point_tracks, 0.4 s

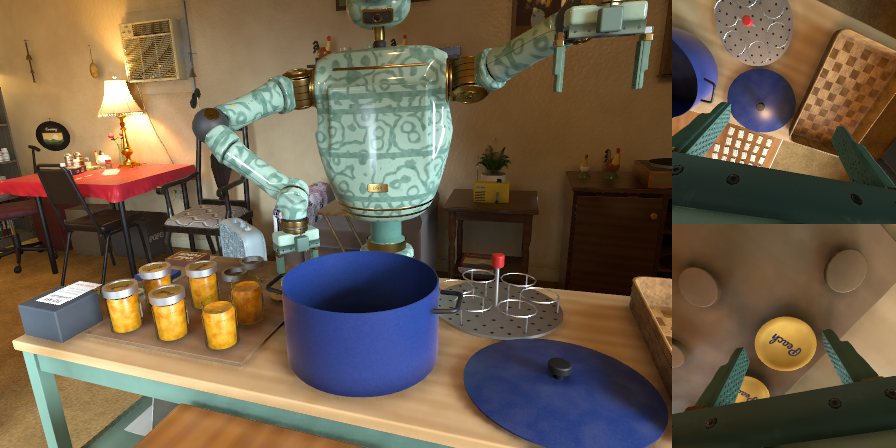R -96 132 1221, 5 96 28, 88 -17 44, 80. L 440 -237 791, 5 96 28, 97 2 -24, 110. Base. Camera 1282, -5 -96 -28
0: (294.5, 229.7, 1.188)
1: (279.9, 278.1, 1.199)
2: (315.3, 269.6, 1.243)
10: (603.9, 4.7, 0.757)
11: (639.4, 80.3, 0.776)
12: (554.3, 84.3, 0.806)
base: (0.000, 0.000, 0.000)

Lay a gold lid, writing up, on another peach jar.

0: (295.0, 232.3, 1.190)
1: (285.0, 279.5, 1.207)
2: (311.5, 273.1, 1.240)
10: (604.0, 4.7, 0.757)
11: (639.5, 80.3, 0.776)
12: (554.3, 84.3, 0.806)
